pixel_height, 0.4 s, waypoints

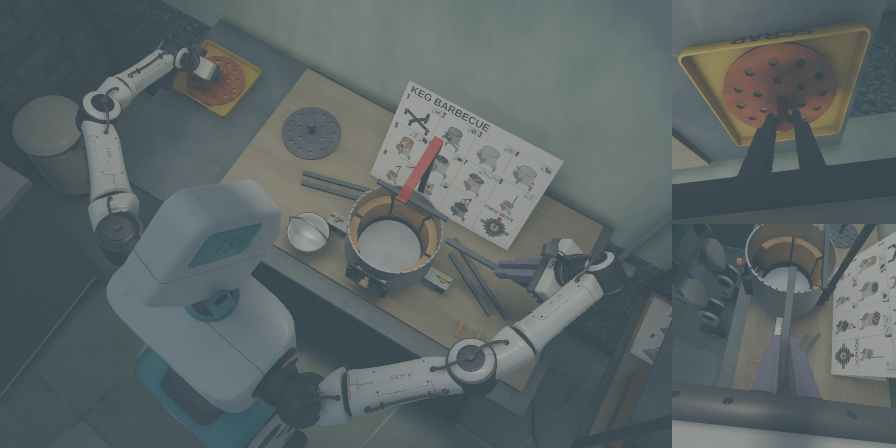R 406 1366 473, -48 82 30, 52 -1 85, 12. L -294 1629 1155, 25 87 43, -85 -1 52, 23. Base. Camera 1683, 3 92 39, 100 -3 0

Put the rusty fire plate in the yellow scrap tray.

R502269318500500500488 L213069055500500500521 B500500500
